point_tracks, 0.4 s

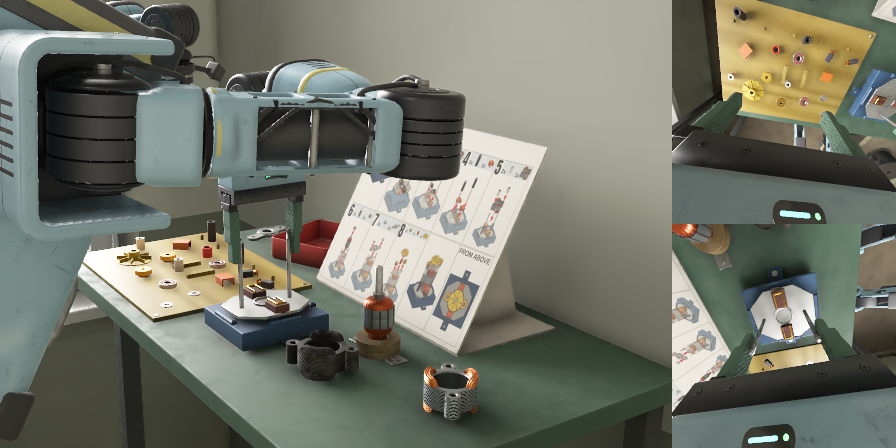R -99 34 1289, 1 97 25, -84 15 -53, 82. L -256 -105 1500, 1 96 28, 52 23 -82, 110. Base. Camera 500, 0 -96 -28
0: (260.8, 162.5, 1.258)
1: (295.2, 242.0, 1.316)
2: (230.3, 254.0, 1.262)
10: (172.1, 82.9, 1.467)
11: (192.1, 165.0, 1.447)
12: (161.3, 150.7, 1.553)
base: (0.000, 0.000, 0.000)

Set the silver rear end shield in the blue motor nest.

0: (261.2, 160.7, 1.258)
1: (292.5, 240.8, 1.313)
2: (234.1, 251.5, 1.265)
10: (171.9, 82.8, 1.467)
11: (191.9, 164.9, 1.447)
12: (161.1, 150.6, 1.553)
